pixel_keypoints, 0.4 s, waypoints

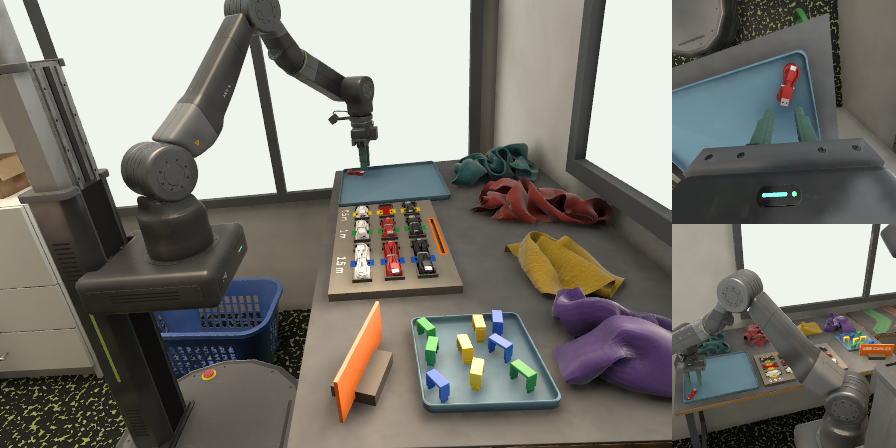R 91 -185 1332, 12 90 41, 24 -43 87, 30. Base. Camera 433, -11 -90 -41

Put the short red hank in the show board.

R512337504512398506520392501 B500500500
